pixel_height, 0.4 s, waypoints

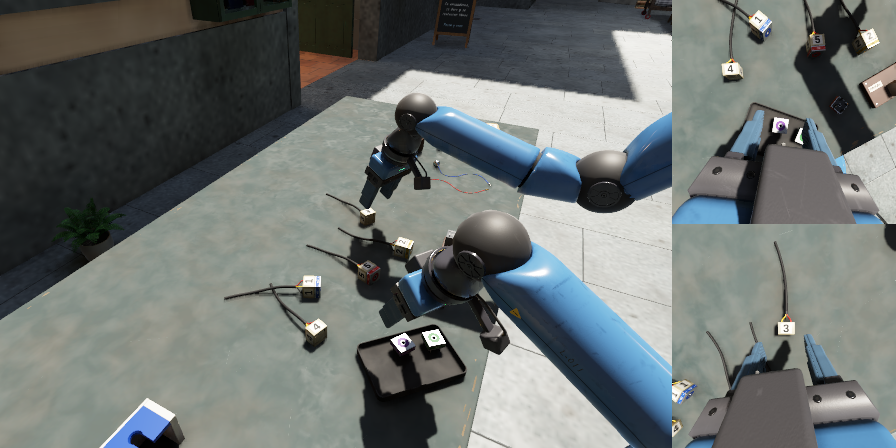R 97 464 757, -23 94 26, 75 0 66, 56. L 112 451 413, -23 88 42, 88 0 47, 56. Camera 550, 1 58 81, 100 -1 0

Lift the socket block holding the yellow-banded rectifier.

R406220085499454500500 L386259157538504521500
